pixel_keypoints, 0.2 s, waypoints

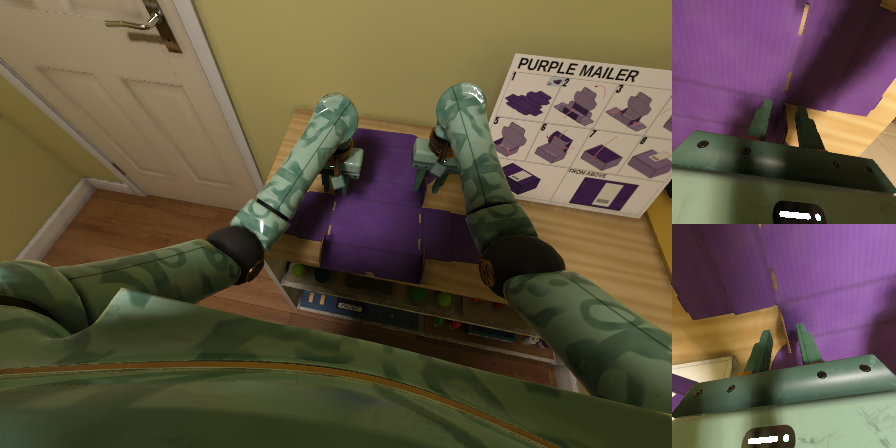R 219 -92 648, -2 54 84, -99 -15 8, 34. L 0 -89 654, 1 47 88, -99 -15 8, 34. Base. Camera 570, 0 -48 -88

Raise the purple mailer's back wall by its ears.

R606386500600446501577441501 L499394501488442501510447501 B500500500
